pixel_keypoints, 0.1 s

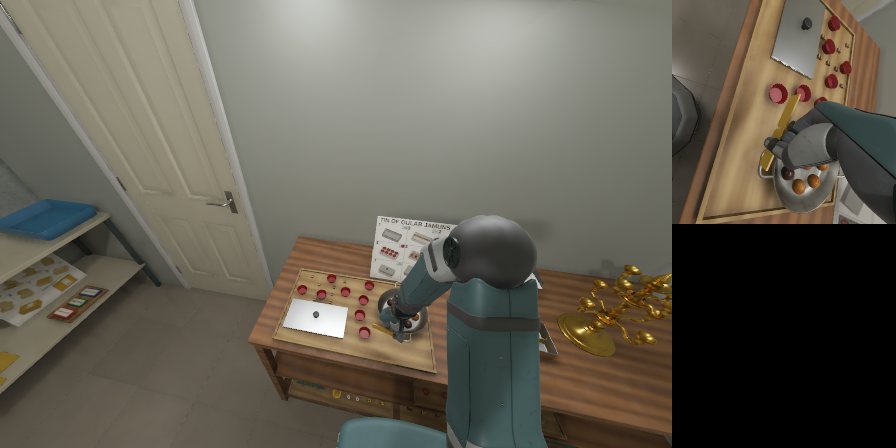R 217 373 774, 47 78 40, -62 -3 78, 0, tips 36 51 118, 22 48 122, 6 40 64. Base. Camera 890, 0 -78 -62

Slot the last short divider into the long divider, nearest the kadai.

R572618520585660502580655505t494506498i499496498m500501501 B500500500
